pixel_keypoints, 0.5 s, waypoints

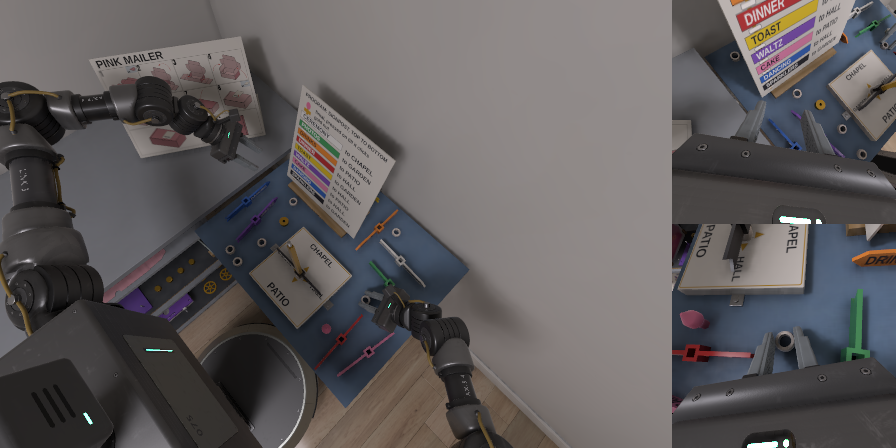R 88 220 932, -62 -7 78, 51 -79 33, 27. L -233 -190 926, 62 36 69, -10 92 -38, 50. Base. Camera 961, 2 -38 -92

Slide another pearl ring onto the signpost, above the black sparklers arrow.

R562627467528614476531604466 L383367500 B500500500
